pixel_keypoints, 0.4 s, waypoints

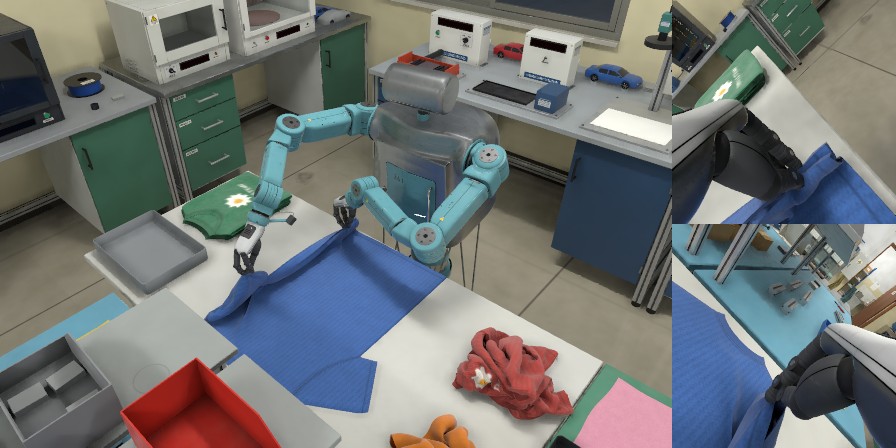R -247 132 1581, -4 86 50, -58 39 -71, 0, tips 13 51 120, 20 41 122, 4 54 128. L 34 -4 1899, 5 80 60, 72 39 -57, 0, tips 15 -36 125, 22 -49 125, 4 -49 126. Base. Camera 1204, -4 -80 -60

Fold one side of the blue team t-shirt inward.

R426532485430583486423590482t507526484i497482488m502482490 L512457496515503496511499496t506457476i496527484m501514492 B500500500
